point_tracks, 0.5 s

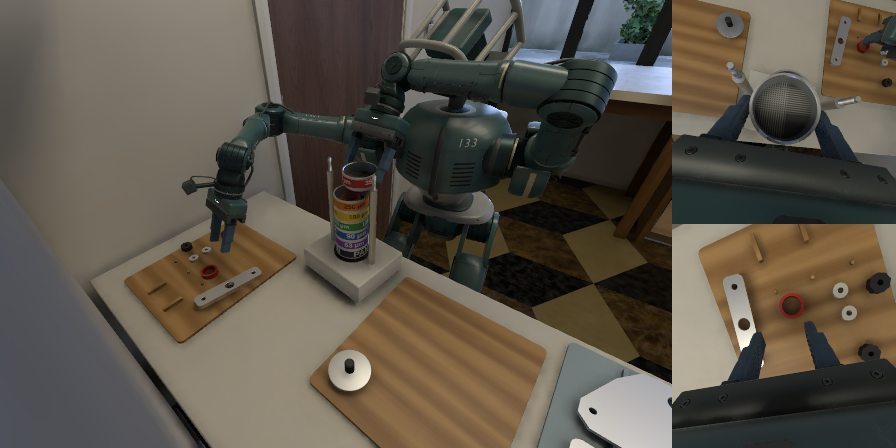R -282 44 773, -26 91 32, -68 -41 61, 49. L 56 -112 676, -35 92 19, -71 -39 59, 76. Base. Camera 573, -4 -81 -59
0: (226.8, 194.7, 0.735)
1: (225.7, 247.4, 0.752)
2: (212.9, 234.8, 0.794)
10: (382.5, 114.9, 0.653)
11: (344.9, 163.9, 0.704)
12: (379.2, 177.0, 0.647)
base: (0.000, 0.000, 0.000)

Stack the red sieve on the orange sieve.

0: (212.4, 215.1, 0.748)
1: (210.3, 266.3, 0.765)
2: (199.5, 252.2, 0.809)
10: (375.3, 119.1, 0.646)
11: (337.6, 167.9, 0.693)
12: (368.0, 180.9, 0.639)
